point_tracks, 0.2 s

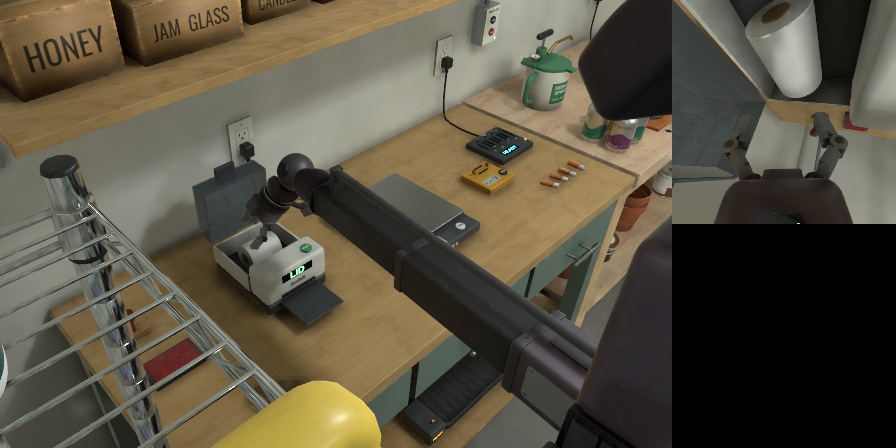R -187 19 1279, -56 62 55, 38 78 -50, 64. Camera 928, -1 -79 -62
0: (275.7, 195.7, 1.213)
1: (241.5, 216.7, 1.300)
2: (253.4, 247.6, 1.258)

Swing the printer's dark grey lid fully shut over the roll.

0: (273.8, 196.6, 1.205)
1: (239.5, 214.9, 1.294)
2: (245.2, 246.4, 1.246)
